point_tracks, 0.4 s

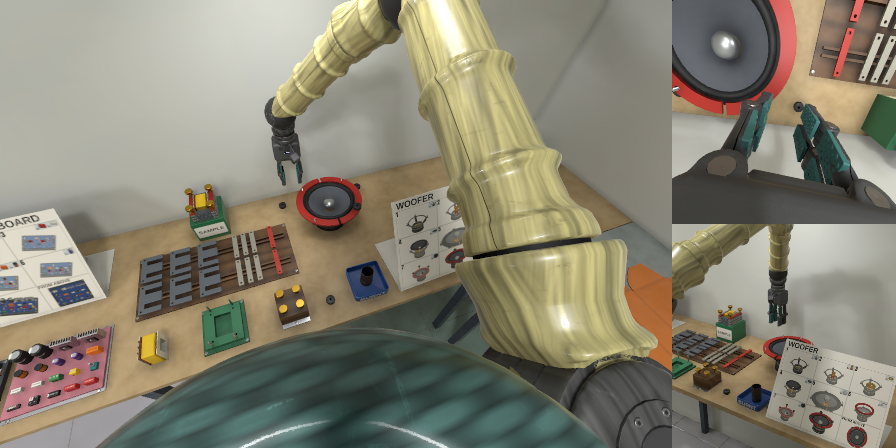R -152 -163 968, 0 62 79, -98 15 -11, 40. Base. Head -19 52. Camera 849, 0 -62 -79
0: (285.1, 145.3, 0.873)
1: (298.8, 173.7, 0.971)
2: (281.1, 175.9, 0.964)
base: (0.000, 0.000, 0.000)
head: (-0.334, 0.908)

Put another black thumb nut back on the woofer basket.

0: (271.8, 158.8, 0.938)
1: (285.5, 183.0, 1.039)
2: (269.3, 187.1, 1.026)
